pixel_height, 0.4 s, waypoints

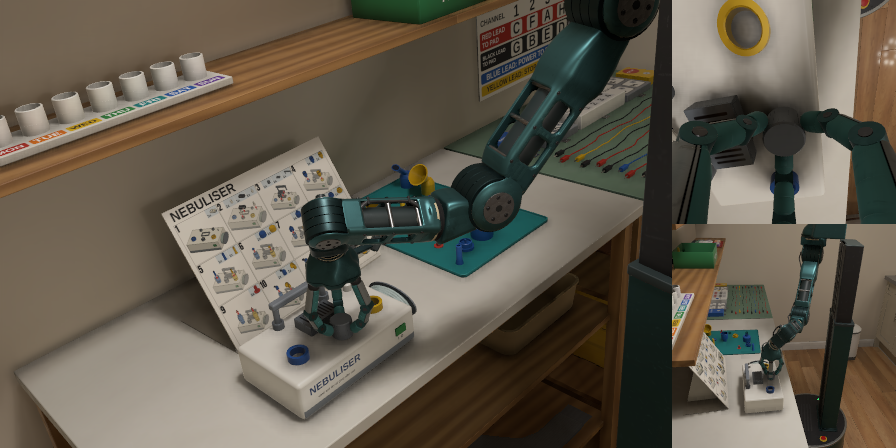R -85 720 1005, 0 100 0, 6 0 -100, 34, tips 0 -26 152, 23 13 152, -21 12 152. Base. Camera 827, -6 47 88, 99 13 0

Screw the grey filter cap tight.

R340321107500479499507t500496500i503502500m497501500 B500500500
